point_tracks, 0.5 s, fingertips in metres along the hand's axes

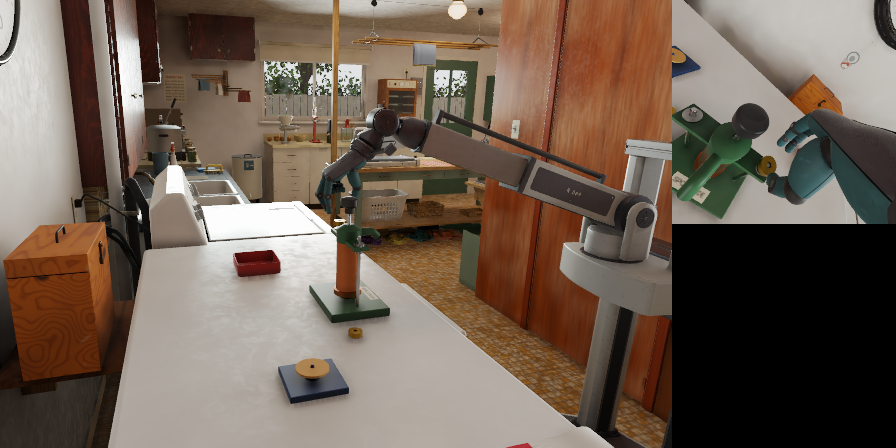R 7 -41 1168, -2 95 30, -95 7 -30, 39, tips 15 20 122, 24 75 123, 7 75 123, -9 31 78, -19 32 70. Base. Camera 1414, 2 -97 -25
0: (339.1, 157.0, 1.132)
1: (349.5, 205.5, 1.177)
2: (326.3, 207.0, 1.159)
3 thumb: (0.015, 0.020, 0.122)
4 index: (0.024, 0.075, 0.123)
5 middle: (0.007, 0.075, 0.123)
6 ring: (-0.009, 0.031, 0.078)
7 little: (-0.019, 0.032, 0.070)
base: (0.000, 0.000, 0.000)

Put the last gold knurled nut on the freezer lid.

0: (339.2, 164.3, 1.136)
1: (349.5, 212.4, 1.180)
2: (326.4, 214.0, 1.162)
3 thumb: (0.015, 0.021, 0.122)
5 middle: (0.006, 0.074, 0.123)
7 little: (-0.018, 0.033, 0.070)
